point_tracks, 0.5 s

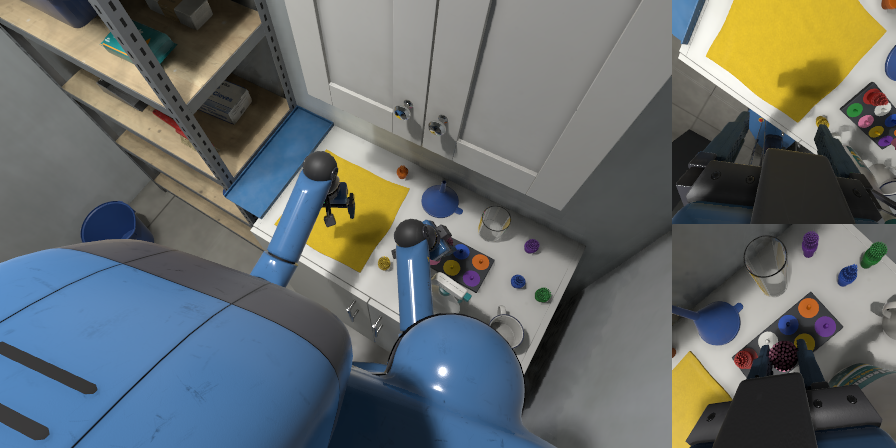R 298 54 1174, 56 13 82, 44 79 -42, 36. L -9 -32 1160, 11 41 91, 99 2 -13, 94. Base. Camera 1246, -11 -41 -91
0: (427.7, 238.5, 1.076)
1: (439.2, 234.5, 1.186)
2: (450.5, 251.4, 1.162)
10: (325.7, 189.5, 1.052)
11: (352.8, 211.3, 1.153)
12: (310.7, 210.7, 1.168)
base: (0.000, 0.000, 0.000)

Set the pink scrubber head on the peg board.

0: (415.7, 246.9, 1.130)
1: (429.0, 243.4, 1.238)
2: (437.7, 256.8, 1.218)
10: (325.7, 189.5, 1.052)
11: (352.9, 211.3, 1.153)
12: (310.8, 210.7, 1.168)
base: (0.000, 0.000, 0.001)
